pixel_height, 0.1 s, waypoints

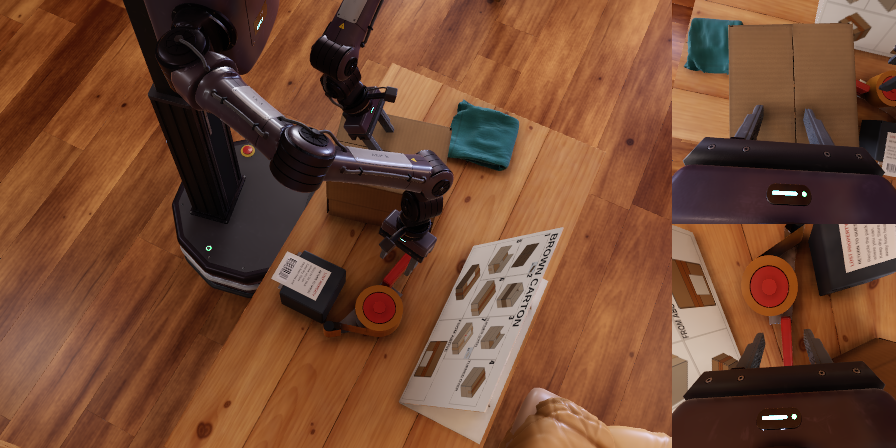R 138 1491 602, -17 96 -20, -78 -1 62, 56. L 111 1410 862, 47 87 -17, -34 0 -94, 58. Base. Camera 1624, 0 91 42, 100 0 0

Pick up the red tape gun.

R396261126501499501497 L383139214500500501500 B500500500
